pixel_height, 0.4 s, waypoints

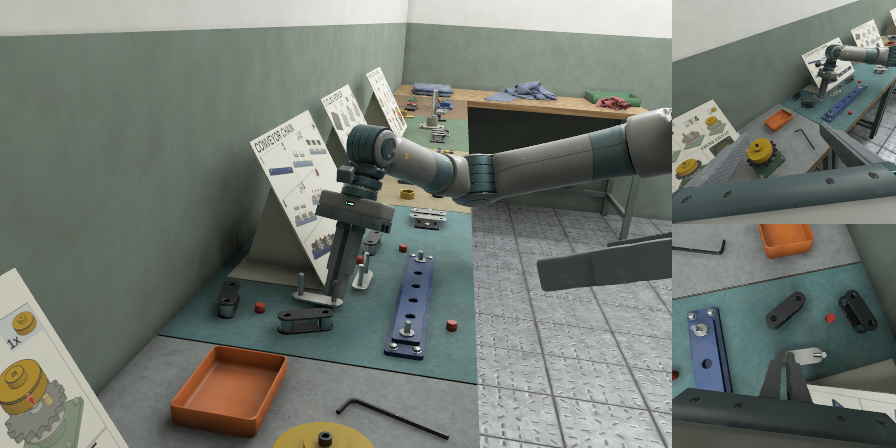R 24 456 975, -20 93 -30, -83 1 55, 9. L 224 183 470, -67 44 60, 71 12 69, 128. Base. Camera 488, 2 32 95, 100 -6 0

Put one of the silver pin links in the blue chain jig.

R339259088500508501491 L593261305500500500500 B500500500
